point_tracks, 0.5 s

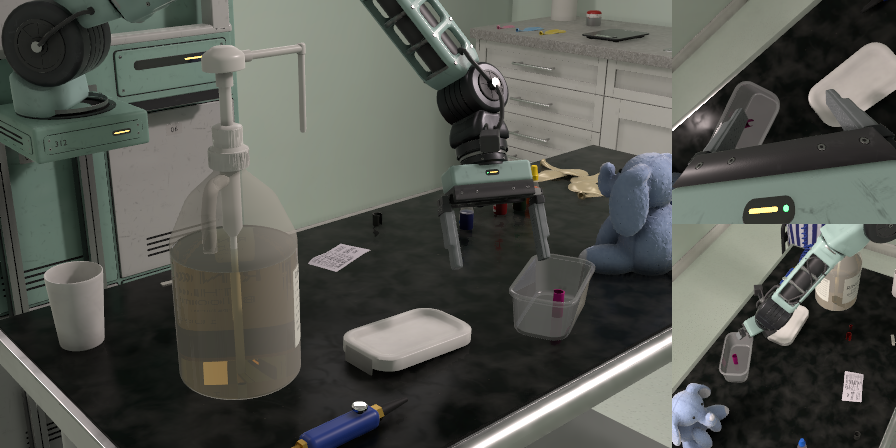R 215 41 1157, 13 97 -21, -98 9 -19, 110. Camera 1458, -1 -94 -35
0: (483.7, 166.7, 1.182)
1: (544.9, 249.4, 1.169)
2: (451.7, 259.0, 1.144)

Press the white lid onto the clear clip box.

0: (475.4, 163.9, 1.162)
1: (522.3, 256.7, 1.133)
2: (421.0, 251.7, 1.154)
